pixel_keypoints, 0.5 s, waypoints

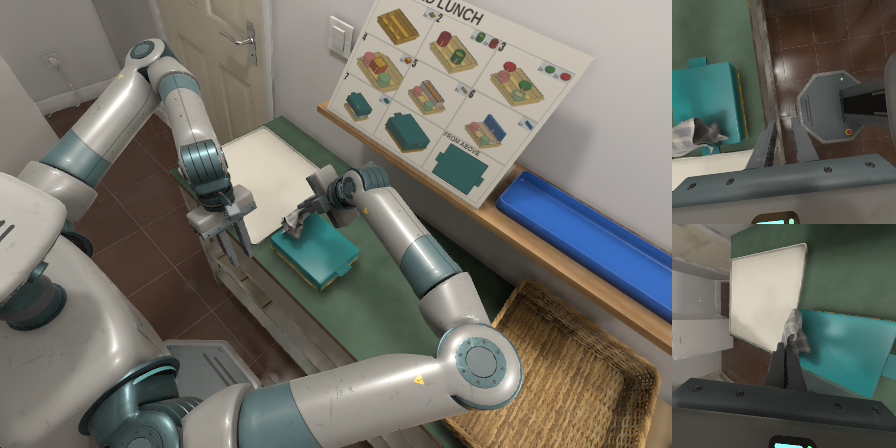R -79 -42 835, -52 11 85, 50 84 20, 2. L -223 76 782, 7 72 69, -68 54 -50, 28. Base. Camera 825, 11 -59 -80

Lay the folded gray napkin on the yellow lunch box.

R519536547488526533491533534 L390492498396556499413539498 B500500500
